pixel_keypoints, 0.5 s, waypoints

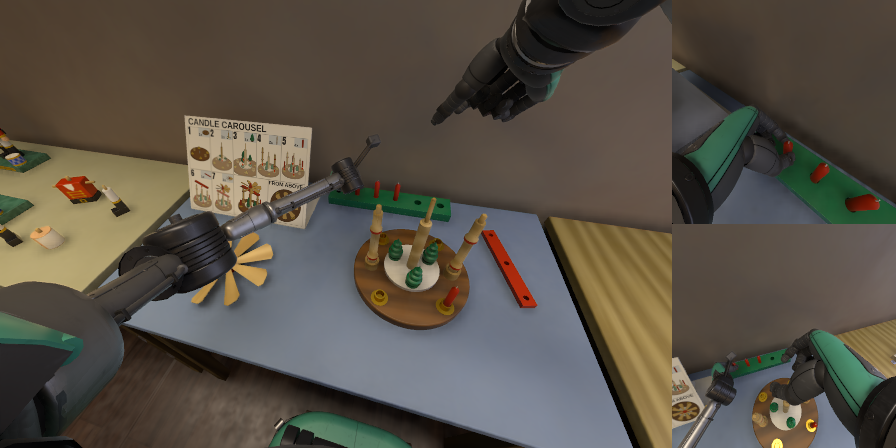R 160 -155 341, -35 27 90, 77 -46 44, 22, tips 15 21 124, 15 72 126, 6 44 75, -10 41 66, -22 39 60. L 64 -124 763, 50 26 83, 63 55 -55, 4, tips 15 -31 124, 17 -56 125, 6 -44 72, -10 -40 65, -21 -39 58. Base. Head 15 41. Camera 538, -3 -69 -72

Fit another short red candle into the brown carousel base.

R713200500607335503622325497t500500500i500500500m500500500r500500500l500500500 L501402481521432486518429479t501485496i502513495m500500494r500500494l501499496 B500500500
